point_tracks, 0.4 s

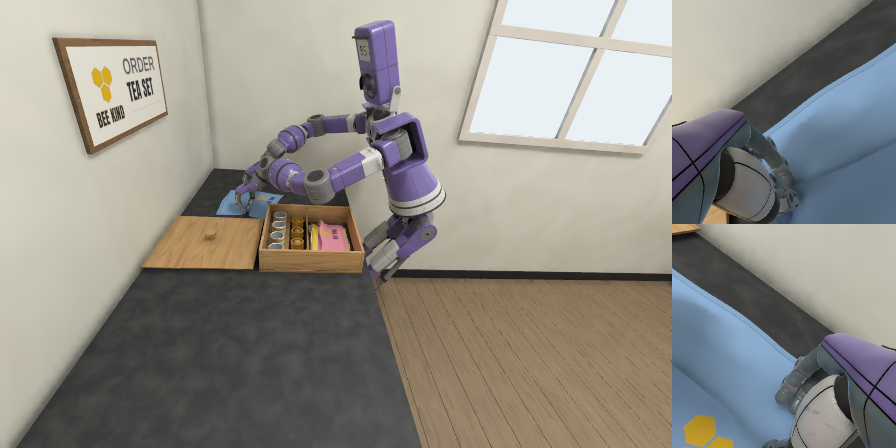R -391 -171 1486, -10 86 49, -99 -5 -11, 35, tips 15 22 124, 21 72 125, 4 71 125, -13 71 122. L -382 -72 1331, -9 87 49, 99 5 11, 0, tips 17 -46 123, 21 -63 125, 4 -53 126, -13 -54 122. Base. Camera 648, 10 -87 -49
0: (252.3, 163.2, 1.427)
1: (258.9, 187.6, 1.489)
2: (247.3, 186.9, 1.483)
3: (0.015, 0.022, 0.124)
4: (0.021, 0.072, 0.125)
5: (0.004, 0.071, 0.125)
6: (-0.013, 0.071, 0.122)
10: (244.3, 180.0, 1.272)
11: (248.1, 206.3, 1.332)
12: (243.3, 206.1, 1.330)
13: (0.017, -0.046, 0.123)
14: (0.021, -0.063, 0.125)
15: (0.004, -0.053, 0.126)
16: (-0.013, -0.054, 0.122)
base: (0.000, 0.000, 0.000)

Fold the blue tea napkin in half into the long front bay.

0: (253.2, 162.7, 1.426)
1: (261.9, 187.4, 1.489)
2: (246.0, 186.4, 1.481)
3: (0.015, 0.012, 0.124)
4: (0.021, 0.081, 0.125)
5: (0.004, 0.081, 0.125)
6: (-0.013, 0.082, 0.122)
13: (0.015, -0.043, 0.124)
14: (0.021, -0.064, 0.125)
15: (0.004, -0.051, 0.125)
